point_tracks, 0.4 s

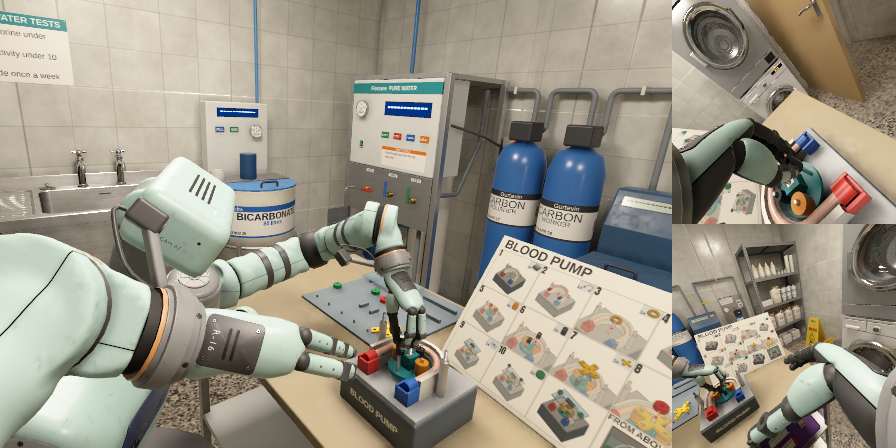R -37 109 364, 19 32 93, 95 17 -26, 81, tips 13 -10 103, 18 89 104, 3 90 105. L 108 195 669, -8 97 22, -57 -23 79, 7, tips 12 -31 105, 20 -51 105, 5 -49 105. Base. Camera 516, 5 -96 -28
0: (238.9, 335.0, 0.253)
1: (244.4, 329.6, 0.377)
2: (346.8, 357.2, 0.351)
3: (0.013, -0.010, 0.103)
4: (0.018, 0.089, 0.104)
5: (0.003, 0.090, 0.105)
10: (408.2, 271.7, 0.643)
11: (394.1, 335.9, 0.680)
12: (405.4, 343.2, 0.659)
13: (0.012, -0.031, 0.105)
14: (0.020, -0.051, 0.105)
15: (0.005, -0.049, 0.105)
base: (0.000, 0.000, 0.000)

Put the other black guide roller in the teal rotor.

0: (238.8, 334.5, 0.253)
1: (244.3, 329.4, 0.377)
2: (346.6, 356.9, 0.351)
10: (405.9, 275.0, 0.647)
11: (394.6, 340.3, 0.680)
12: (402.9, 345.6, 0.664)
13: (0.014, -0.046, 0.098)
14: (0.018, -0.043, 0.102)
15: (0.005, -0.042, 0.102)
